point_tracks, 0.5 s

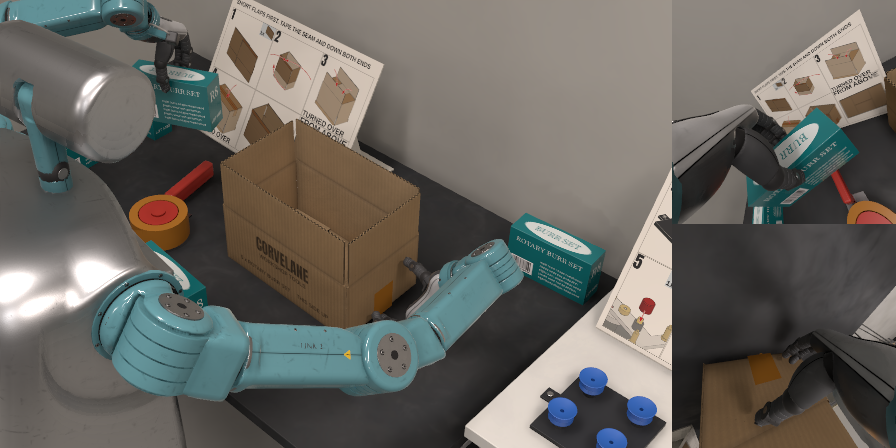R 100 111 1641, -52 -28 81, -44 90 3, 86, tips 15 -4 125, 21 97 125, 4 97 125. L -289 -264 1767, 0 77 64, -35 60 -72, 44, tips 15 -15 124, 21 -74 125, 4 -74 126. Base. Camera 1984, 0 -77 -64
0: (438.9, 315.6, 1.543)
1: (409.5, 261.4, 1.639)
2: (381.2, 318.9, 1.642)
3: (0.015, -0.004, 0.125)
4: (0.021, 0.097, 0.125)
5: (0.004, 0.097, 0.125)
10: (166.0, 14.3, 1.690)
11: (164.8, 83.9, 1.744)
12: (181.4, 66.3, 1.790)
13: (0.015, -0.015, 0.124)
14: (0.021, -0.074, 0.125)
15: (0.004, -0.074, 0.126)
base: (0.000, 0.000, 0.000)

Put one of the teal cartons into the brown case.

0: (439.0, 315.6, 1.543)
1: (409.6, 261.3, 1.639)
2: (381.3, 319.1, 1.642)
5: (0.004, 0.098, 0.125)
10: (222.6, 8.5, 1.598)
11: (216.2, 78.1, 1.661)
12: (239.3, 68.1, 1.687)
13: (0.016, -0.037, 0.120)
14: (0.021, -0.060, 0.122)
15: (0.005, -0.066, 0.124)
